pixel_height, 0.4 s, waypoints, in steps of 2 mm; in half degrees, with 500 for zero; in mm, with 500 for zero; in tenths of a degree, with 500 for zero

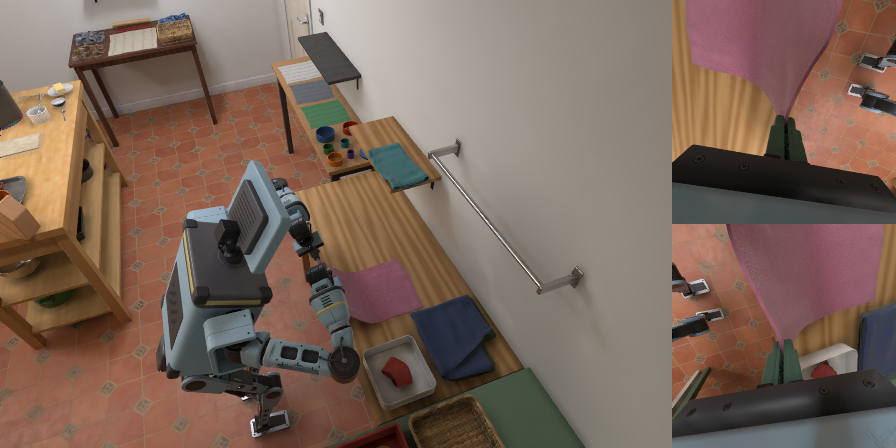R -65 1391 891, 24 97 10, 91 -26 32, 3. L -143 1391 1113, 25 96 9, -91 27 -33, 2. Base. Camera 2349, -3 73 68, 100 4 0

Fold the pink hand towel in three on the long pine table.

R334300484498499506499 L315254483498500506498
